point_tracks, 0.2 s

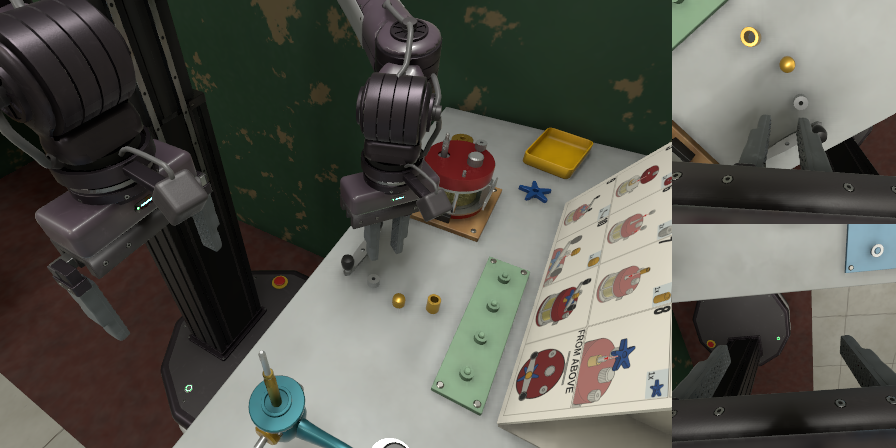R -163 52 400, 3 71 70, -51 61 -60, 110. L 67 31 574, 3 72 70, -94 25 -22, 26. Base. Camera 489, -3 -71 -70
0: (115.7, 178.5, 0.316)
1: (212.3, 234.4, 0.439)
2: (108.6, 328.6, 0.361)
10: (389.2, 176.1, 0.490)
11: (368.5, 249.8, 0.569)
12: (398.8, 241.1, 0.579)
base: (0.000, 0.000, 0.000)

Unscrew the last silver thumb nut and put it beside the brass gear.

0: (116.0, 177.8, 0.316)
1: (212.4, 234.2, 0.439)
2: (108.7, 328.1, 0.361)
10: (414.8, 141.6, 0.495)
11: (388.9, 214.1, 0.581)
12: (422.0, 216.0, 0.576)
